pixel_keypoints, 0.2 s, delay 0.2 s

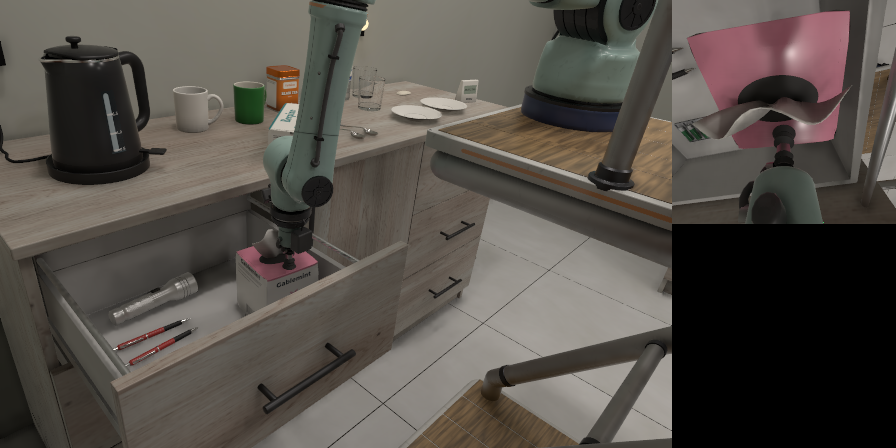R -85 80 870, -7 88 47, 71 -28 64, 0. Camera 602, 7 -88 -47

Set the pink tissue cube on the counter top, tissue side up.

R454467493
